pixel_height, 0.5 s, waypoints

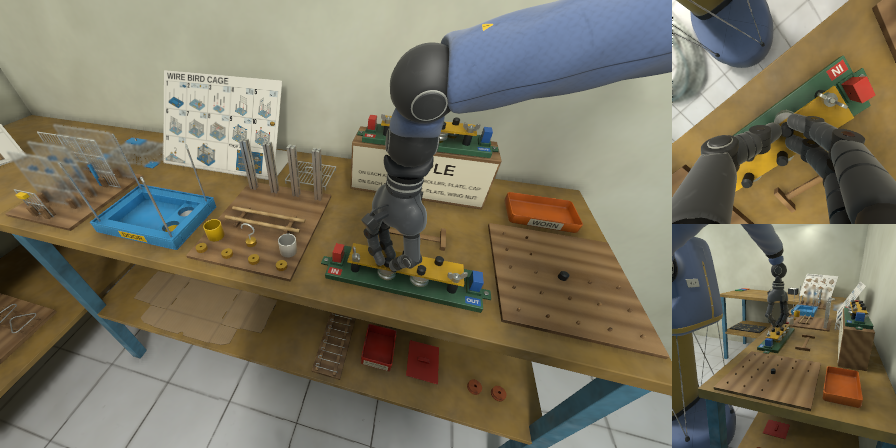R 112 477 423, -1 100 0, -57 0 82, 5, tips 0 -15 176, 15 13 178, -15 13 178. Camera 545, 0 67 74, 100 0 0

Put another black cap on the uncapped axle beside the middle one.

R389259062500500500495t500505498i500495498m500496498
